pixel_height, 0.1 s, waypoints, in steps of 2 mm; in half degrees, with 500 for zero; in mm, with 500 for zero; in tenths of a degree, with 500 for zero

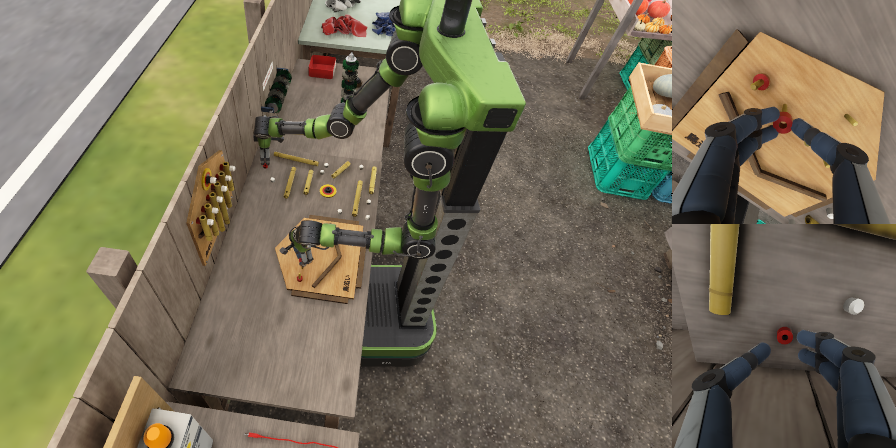R -267 1375 1428, -5 100 -6, 11 -5 -99, 29, tips 0 -24 145, 12 23 146, -12 23 146. L -75 1348 874, 2 100 -4, -59 5 81, 12, tips 0 16 144, 12 -13 146, -12 -13 147. Base. Camera 2225, 3 79 61, 100 -4 0

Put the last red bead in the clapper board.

R264162412500500500499t500501500i500498500m500498500 L301258437500500500488t500489495i500509497m500509496 B500500500
